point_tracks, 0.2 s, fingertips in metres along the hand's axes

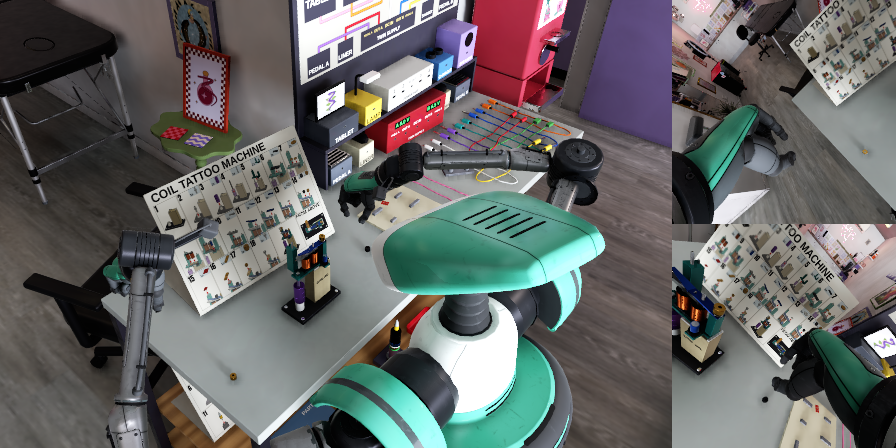R 43 -20 1412, -8 73 68, -86 -39 32, 13, tips 15 27 125, 15 67 126, 6 43 74, -10 40 66, -21 39 60. L -309 126 1015, 0 77 64, 61 51 -61, 10, tips 15 -30 124, 15 -66 126, 7 -44 74, -10 -40 66, -21 -39 60. Base. Camera 1950, 0 -76 -65
0: (358.8, 174.1, 1.330)
1: (359.5, 217.0, 1.406)
2: (347.4, 211.6, 1.417)
3 thumb: (0.015, 0.027, 0.125)
4 index: (0.015, 0.067, 0.126)
5 middle: (0.006, 0.043, 0.074)
6 ring: (-0.010, 0.040, 0.066)
7 little: (-0.021, 0.039, 0.060)
10: (135.8, 244.8, 0.938)
11: (154.9, 303.2, 1.006)
12: (147.1, 292.7, 1.025)
13 thumb: (0.015, -0.030, 0.124)
14 index: (0.015, -0.066, 0.126)
15 middle: (0.007, -0.044, 0.074)
16 ring: (-0.010, -0.040, 0.066)
17 little: (-0.021, -0.039, 0.060)
base: (0.000, 0.000, 0.000)

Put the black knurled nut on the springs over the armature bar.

0: (365.5, 184.5, 1.379)
1: (367.3, 225.8, 1.454)
2: (355.2, 221.0, 1.465)
6 ring: (-0.010, 0.040, 0.065)
10: (135.8, 244.8, 0.939)
11: (154.8, 303.3, 1.006)
12: (147.0, 292.7, 1.025)
14 index: (0.016, -0.066, 0.126)
15 middle: (0.007, -0.044, 0.073)
